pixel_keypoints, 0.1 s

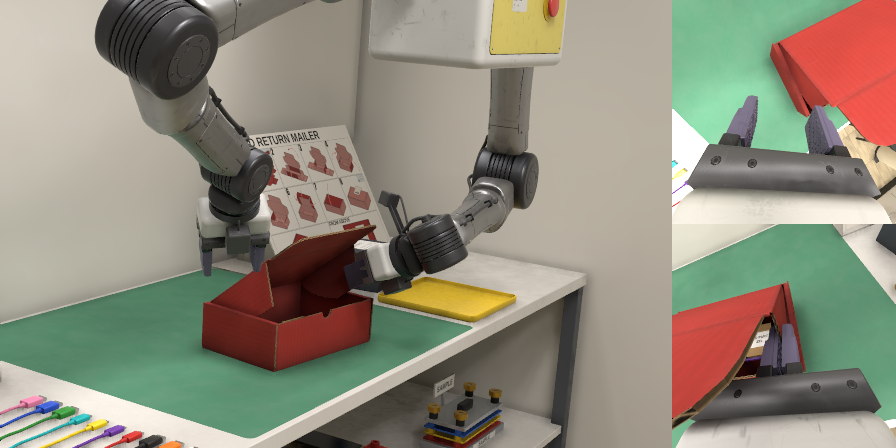R 32 83 1807, -71 31 64, 65 -6 75, 2. L -151 51 1604, -11 72 68, 97 -8 24, 60. Camera 546, 7 -98 -20

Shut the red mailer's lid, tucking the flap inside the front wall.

R574543500515576501522574499 L381437516418535504363544513
